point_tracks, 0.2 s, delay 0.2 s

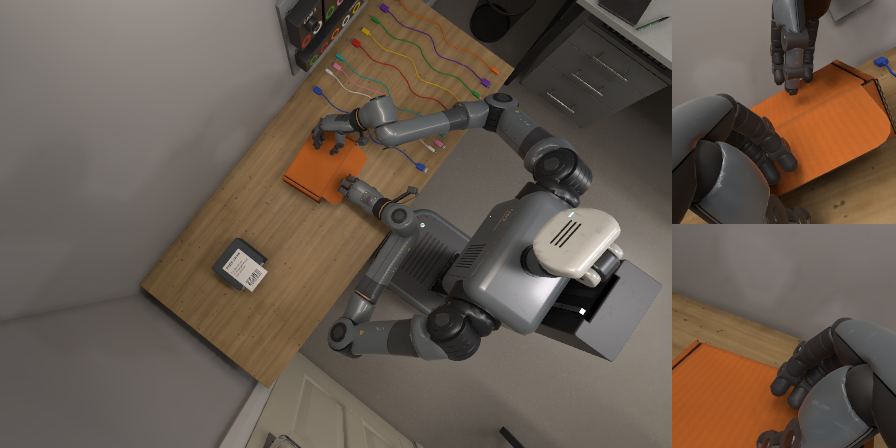R -30 -231 1164, -26 53 81, -88 -47 2, 30, tips 17 24 124, 26 70 124, 6 70 125, -15 71 121. L 61 -119 1199, -22 -24 94, 82 47 31, 30, tips 17 -23 124, 26 -70 125, 6 -70 124, -15 -71 121. Base. Camera 2068, 0 -8 -100
0: (335.2, 116.5, 1.067)
1: (332.2, 150.2, 1.164)
2: (317.6, 142.5, 1.165)
3: (0.017, 0.024, 0.124)
4: (0.026, 0.070, 0.124)
5: (0.006, 0.070, 0.125)
6: (-0.015, 0.071, 0.121)
10: (366.2, 191.1, 1.086)
11: (361.3, 188.7, 1.207)
12: (348.2, 180.5, 1.191)
13: (0.017, -0.023, 0.124)
14: (0.026, -0.070, 0.125)
15: (0.006, -0.070, 0.124)
16: (-0.015, -0.071, 0.121)
base: (0.000, 0.000, 0.000)

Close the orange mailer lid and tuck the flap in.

0: (334.5, 117.5, 1.073)
1: (332.0, 151.4, 1.168)
2: (317.3, 143.7, 1.170)
3: (0.017, 0.023, 0.124)
4: (0.026, 0.070, 0.125)
10: (364.4, 190.9, 1.102)
11: (357.8, 187.4, 1.222)
12: (345.1, 179.6, 1.204)
14: (0.026, -0.071, 0.124)
16: (-0.015, -0.070, 0.121)
base: (0.000, 0.000, 0.001)
